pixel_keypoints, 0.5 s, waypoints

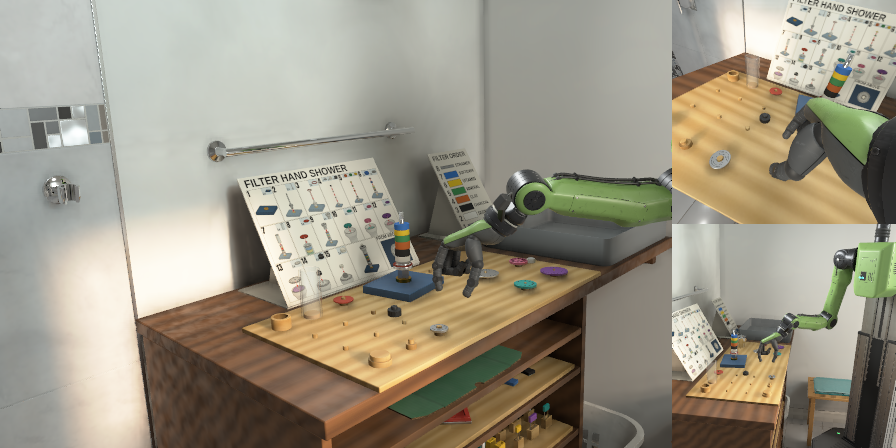R 220 118 1122, -21 98 -7, -71 -11 69, 28, tips 15 17 124, 15 77 125, 7 43 74, -10 40 66. Base. Camera 427, -6 -98 -21

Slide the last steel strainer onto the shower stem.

R628500500626596500605589500t500500500i500500500m500500500r500500500 B500500603
